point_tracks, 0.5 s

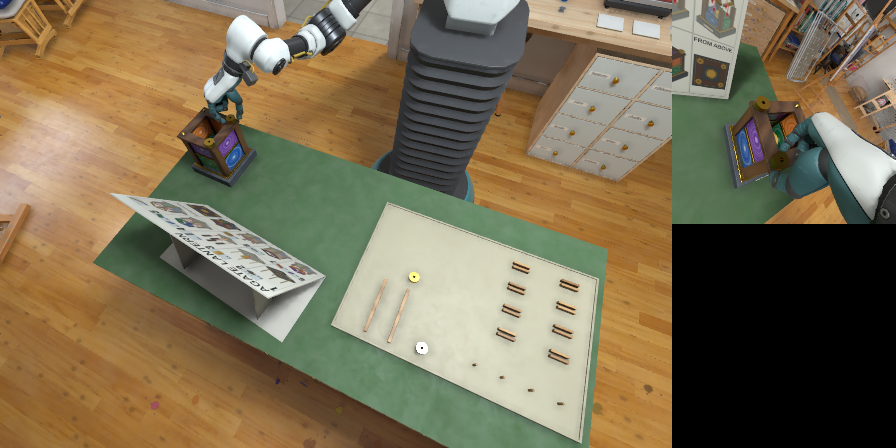R -292 -294 910, 4 45 89, -95 29 -11, 17, tips 15 24 125, 16 69 126, 6 44 74, -10 40 65, -21 39 59. Base. Camera 823, -4 -47 -88
0: (213.3, 79.9, 0.804)
1: (235.8, 114.7, 0.912)
2: (222.5, 118.2, 0.908)
3: (0.015, 0.024, 0.125)
4: (0.016, 0.069, 0.126)
5: (0.006, 0.044, 0.074)
6: (-0.010, 0.040, 0.065)
7: (-0.021, 0.039, 0.059)
base: (0.000, 0.000, 0.000)

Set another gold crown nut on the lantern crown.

0: (211.5, 75.4, 0.792)
1: (235.4, 110.9, 0.901)
2: (220.3, 114.8, 0.897)
3: (0.015, 0.021, 0.125)
4: (0.015, 0.073, 0.125)
6: (-0.010, 0.040, 0.066)
base: (0.000, 0.000, -0.001)
